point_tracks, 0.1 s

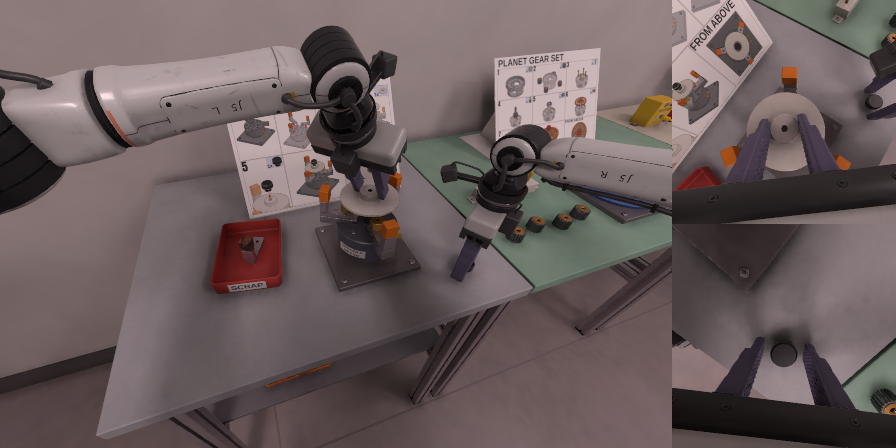R 264 84 583, 0 73 68, 63 -53 57, 54. L 63 -67 521, 25 33 91, 87 34 -36, 39. Head -1 43. Camera 475, 0 -73 -68
0: (484.3, 220.7, 0.501)
1: (456.4, 275.2, 0.562)
2: (469.7, 253.0, 0.604)
10: (357.8, 149.0, 0.412)
11: (384.3, 191.1, 0.510)
12: (355.1, 181.8, 0.531)
head: (-0.020, 0.751)

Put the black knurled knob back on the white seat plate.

10: (357.3, 154.0, 0.417)
11: (381.3, 193.8, 0.517)
12: (357.2, 186.0, 0.535)
head: (-0.023, 0.750)
